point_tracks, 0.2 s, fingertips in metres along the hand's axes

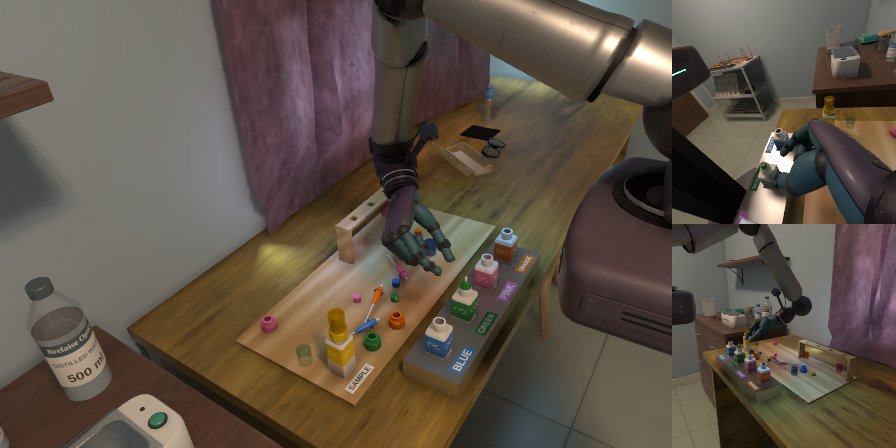R 168 59 819, 65 76 -7, -62 48 -62, 12, tips 15 28 125, 15 66 125, 7 44 69, -10 41 61, -22 41 55. Base. Camera 635, -9 -84 -54
0: (390.5, 203.5, 0.827)
1: (444.8, 254.9, 0.829)
2: (434.8, 265.5, 0.809)
3 thumb: (0.015, 0.028, 0.125)
4 index: (0.015, 0.066, 0.125)
5 middle: (0.007, 0.044, 0.069)
6 ring: (-0.010, 0.041, 0.061)
7 little: (-0.022, 0.041, 0.055)
base: (0.000, 0.000, 0.000)

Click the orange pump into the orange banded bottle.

0: (389.6, 191.3, 0.866)
1: (424.3, 254.6, 0.855)
2: (407.8, 260.9, 0.845)
3 thumb: (0.015, 0.029, 0.125)
4 index: (0.015, 0.065, 0.125)
5 middle: (0.007, 0.044, 0.072)
6 ring: (-0.010, 0.040, 0.065)
7 little: (-0.021, 0.039, 0.058)
